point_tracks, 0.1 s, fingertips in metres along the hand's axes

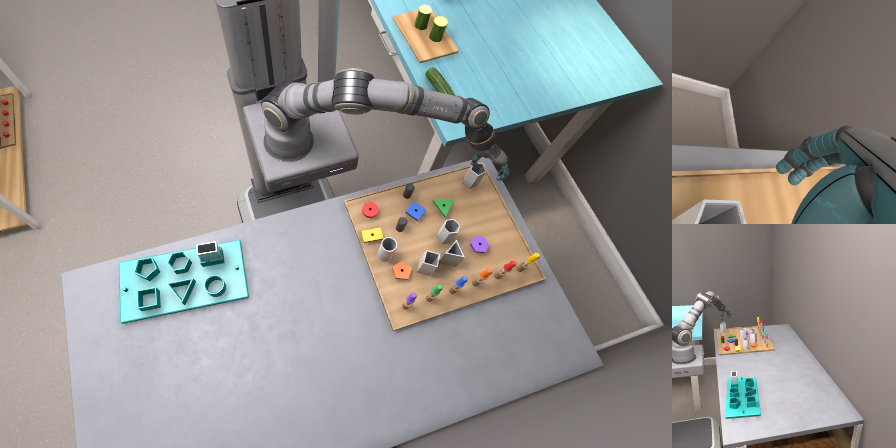R 426 -155 1241, -4 41 91, 87 47 -17, 66, tips 13 0 104, 20 78 106, 5 79 105. Base. Camera 1988, 4 -41 -91
0: (502.6, 143.6, 1.132)
1: (471.9, 161.4, 1.248)
2: (500.2, 175.1, 1.234)
3 thumb: (0.013, 0.000, 0.104)
4 index: (0.020, 0.078, 0.106)
5 middle: (0.005, 0.079, 0.105)
base: (0.000, 0.000, 0.000)

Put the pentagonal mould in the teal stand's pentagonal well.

0: (498.0, 139.4, 1.144)
1: (467.6, 157.7, 1.260)
2: (496.2, 169.9, 1.248)
5 middle: (0.005, 0.078, 0.105)
